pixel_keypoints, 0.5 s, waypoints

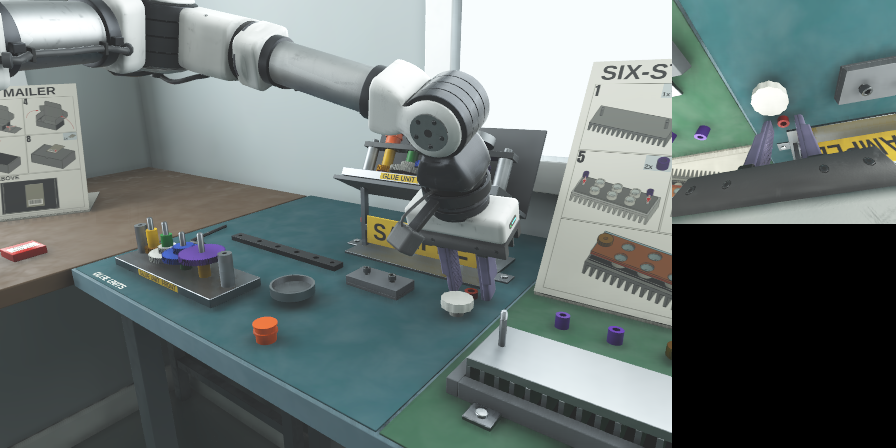R 162 72 581, 27 78 56, -79 -16 59, 30. Base. Camera 269, -4 -95 -30

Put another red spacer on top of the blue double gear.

R621465498640589514625583484 B500500500
